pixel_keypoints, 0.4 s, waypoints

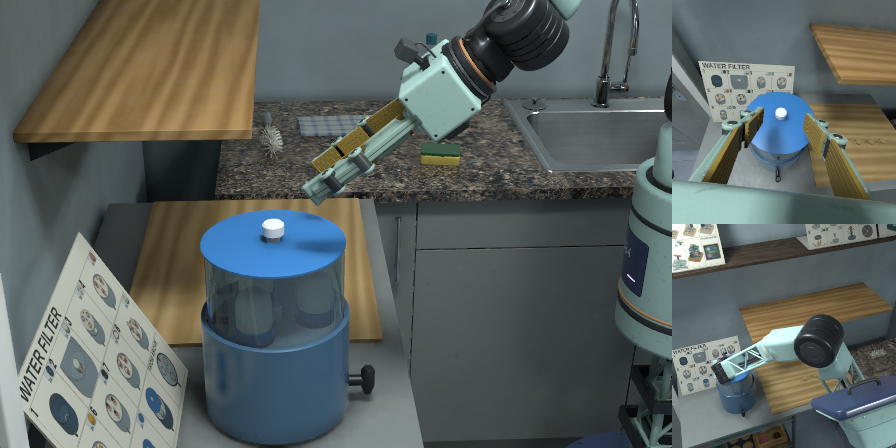R -14 -70 1397, -76 54 37, 12 -44 89, 80. Camera 946, 0 -90 -45

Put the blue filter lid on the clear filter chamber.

R559341497489436497498394497
